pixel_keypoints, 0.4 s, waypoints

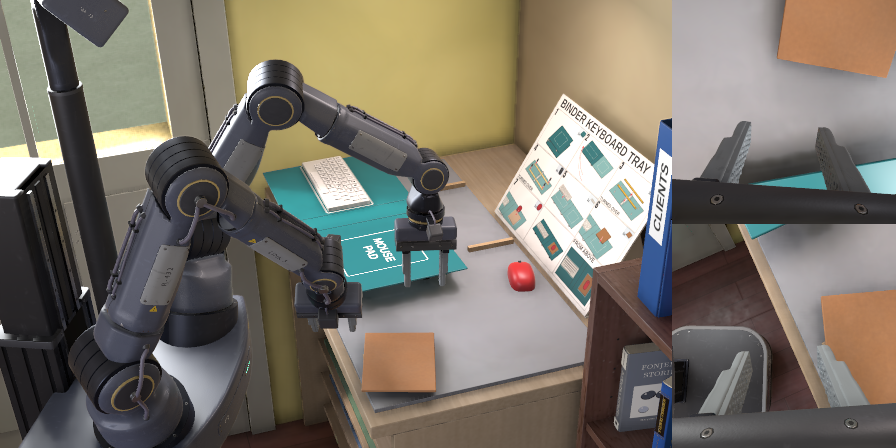R -4 179 1673, 8 51 85, 100 -1 -9, 55. L 168 104 1777, 3 89 46, -100 3 0, 55. Base. Camera 1111, -6 -86 -51

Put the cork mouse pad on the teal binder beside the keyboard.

R491603500 L626558432605654424647654420 B500500500
